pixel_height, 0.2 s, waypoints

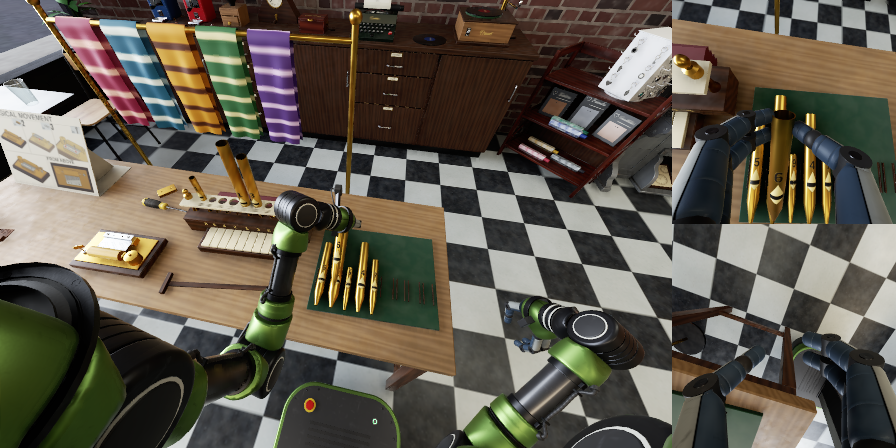R 470 699 196, 9 100 4, 24 1 -97, 39, tips 0 -29 145, 12 28 146, -12 27 146. L 16 578 460, 12 82 56, 98 -2 -18, 17, tips 0 16 144, 12 -18 146, -12 -18 146. Base. Head 11 52. Camera 770, 0 79 62, 100 0 0

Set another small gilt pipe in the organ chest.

R515329071500500500499t500500500i500500500m500500500 L319212222515500498485t500475488i500523490m500524489 B500500500
